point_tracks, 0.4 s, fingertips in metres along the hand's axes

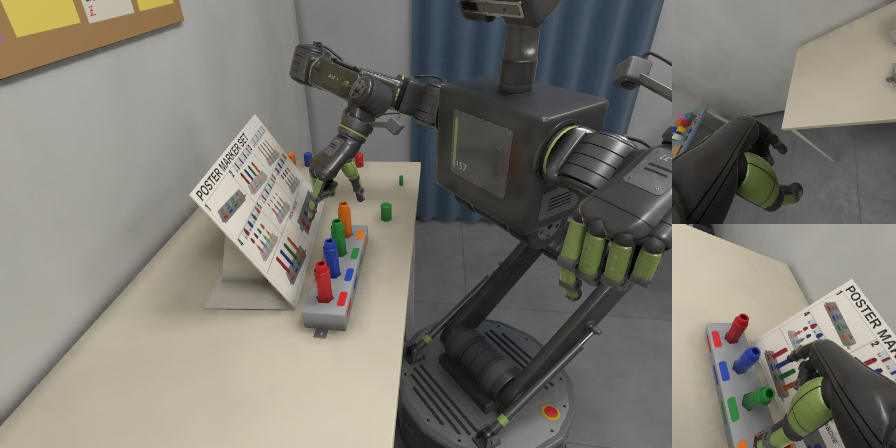R 0 -37 885, 8 84 53, -86 33 -40, 71, tips 15 -12 123, 15 106 123, 6 44 75, -10 41 66, -22 39 59. L 259 55 433, 9 84 54, 93 -27 27, 27, tips 15 -17 125, 15 -75 125, 6 -44 74, -10 -41 66, -21 -39 59. Base. Camera 599, -8 -84 -53
0: (329.9, 149.3, 0.822)
1: (354.0, 197.7, 0.903)
2: (315.5, 211.9, 0.867)
3 thumb: (0.015, -0.012, 0.123)
4 index: (0.015, 0.106, 0.123)
5 middle: (0.006, 0.044, 0.075)
6 ring: (-0.010, 0.041, 0.066)
7 little: (-0.022, 0.039, 0.059)
10: (630.4, 168.6, 0.368)
11: (614.9, 271.4, 0.439)
12: (578.3, 285.7, 0.426)
13 thumb: (0.015, -0.017, 0.125)
14 index: (0.015, -0.075, 0.125)
15 middle: (0.006, -0.044, 0.074)
16 ring: (-0.010, -0.041, 0.066)
17 little: (-0.021, -0.039, 0.059)
base: (0.000, 0.000, 0.000)

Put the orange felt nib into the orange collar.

0: (317.2, 131.3, 0.836)
1: (336.1, 182.3, 0.913)
2: (309.3, 191.6, 0.888)
3 thumb: (0.015, 0.006, 0.125)
4 index: (0.015, 0.087, 0.125)
5 middle: (0.006, 0.043, 0.075)
6 ring: (-0.010, 0.041, 0.065)
7 little: (-0.021, 0.039, 0.058)
10: (630.6, 169.2, 0.368)
11: (615.0, 272.0, 0.439)
12: (578.4, 286.3, 0.426)
14 index: (0.015, -0.076, 0.125)
16 ring: (-0.010, -0.041, 0.065)
